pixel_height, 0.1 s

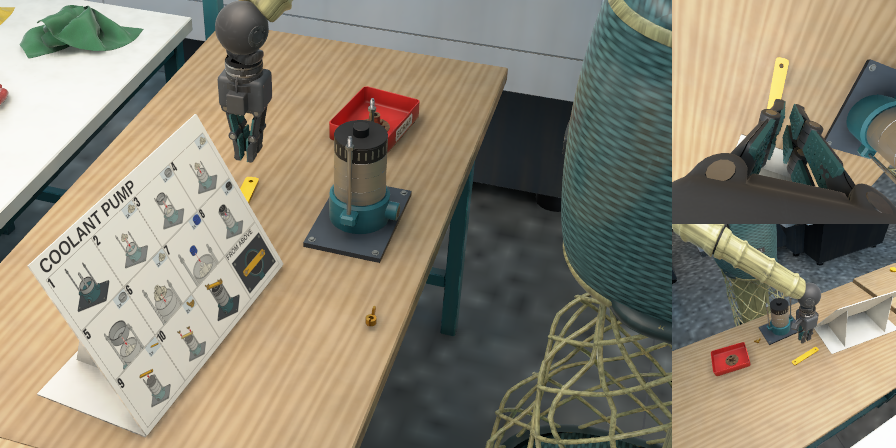R -151 999 1524, 0 100 1, 96 1 -29, 10. Camera 1131, 0 61 79, 100 0 0

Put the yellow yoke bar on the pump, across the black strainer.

R241162093500494499529
